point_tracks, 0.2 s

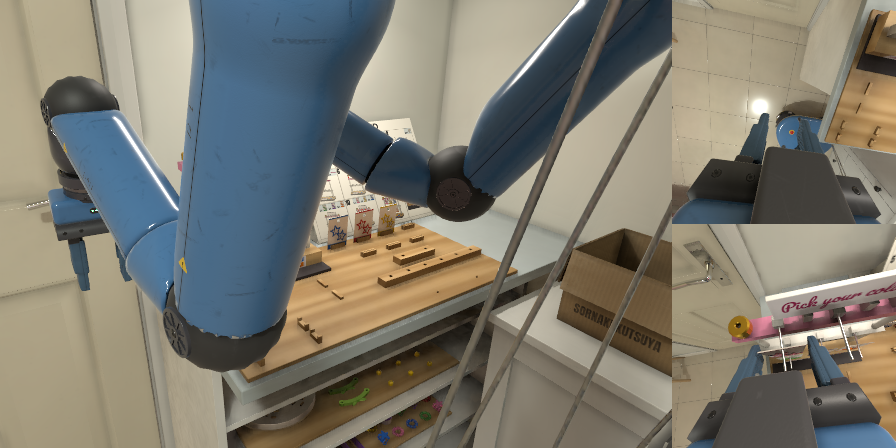R -203 -99 831, -40 48 78, 83 -19 53, 64. L -315 68 628, -10 89 45, 82 -18 54, 42. Base. Camera 483, 2 -93 -37
0: (237.8, 125.4, 0.736)
1: (199.5, 171.3, 0.808)
2: (244.3, 165.4, 0.853)
10: (92.4, 191.7, 0.575)
11: (128.2, 267.4, 0.645)
12: (78.4, 278.0, 0.612)
base: (0.000, 0.000, 0.000)

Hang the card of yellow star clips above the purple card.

0: (243.0, 126.1, 0.723)
1: (203.6, 172.7, 0.795)
2: (248.9, 166.6, 0.840)
10: (92.5, 191.7, 0.574)
11: (128.3, 267.4, 0.645)
12: (78.6, 278.0, 0.612)
